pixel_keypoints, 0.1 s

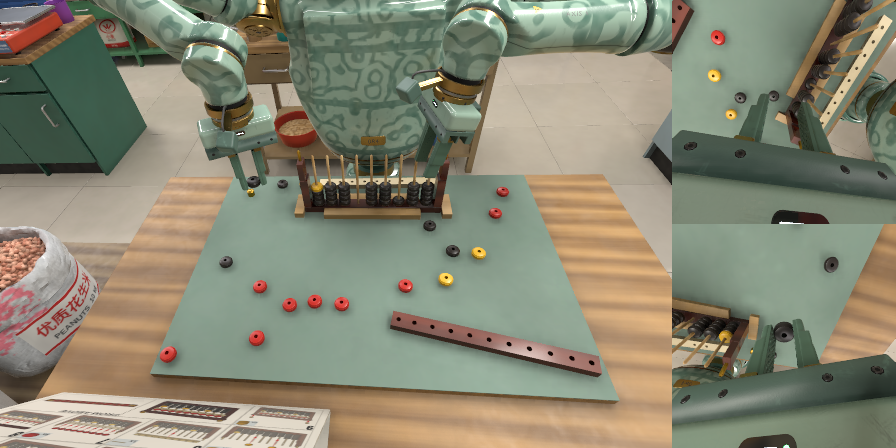R -147 -79 639, 7 69 72, -93 30 -19, 22. L 155 -105 619, -15 70 70, -17 -71 68, 36. Base. Camera 563, -8 -68 -73

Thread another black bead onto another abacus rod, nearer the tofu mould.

R380300443407398449396404455 L627360512596438509609468510 B500500500
